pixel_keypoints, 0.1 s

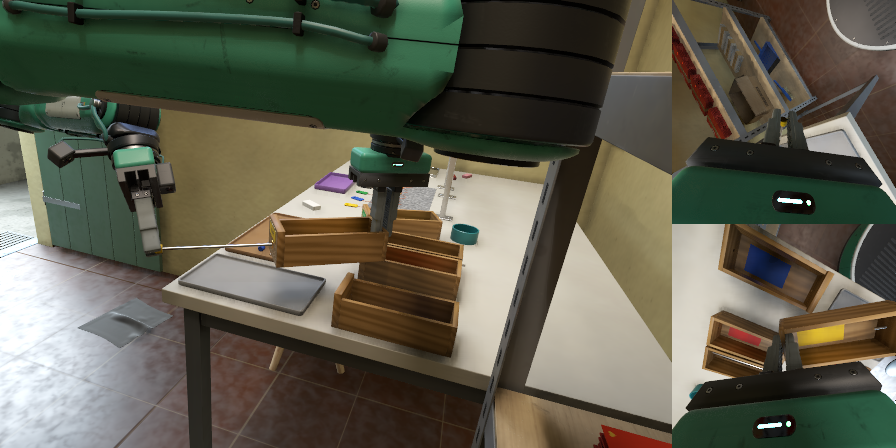R 71 7 660, -9 93 35, -95 3 -31, 6. L -250 29 578, 28 93 -24, -29 32 90, 11. Camera 358, 9 -93 -36

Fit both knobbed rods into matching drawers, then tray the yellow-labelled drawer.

R555391500550504498538505501 L324412515340532508339526524
